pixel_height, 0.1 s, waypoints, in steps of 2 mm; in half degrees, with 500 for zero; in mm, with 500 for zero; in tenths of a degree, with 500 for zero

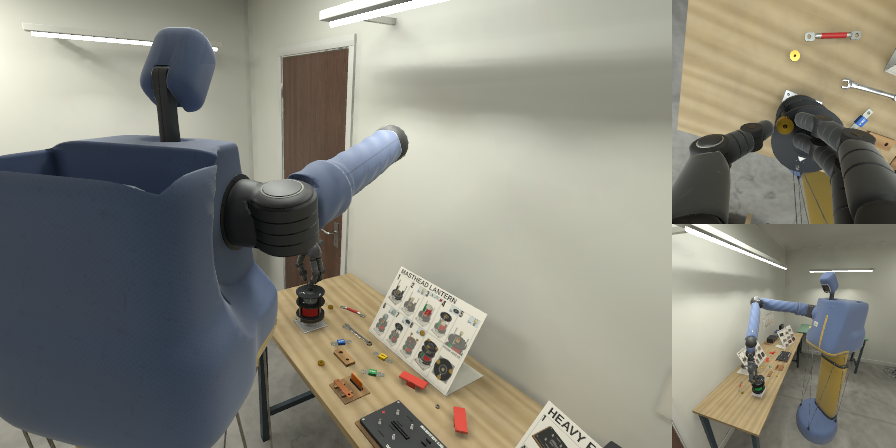R -91 743 1470, 0 100 1, 74 0 -68, 26, tips 0 -25 177, 15 23 178, -15 24 178. Base. Camera 1780, 1 32 95, 100 -3 0

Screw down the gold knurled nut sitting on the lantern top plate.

R308278518500448500501t500501500i500499500m500500500 B500500500
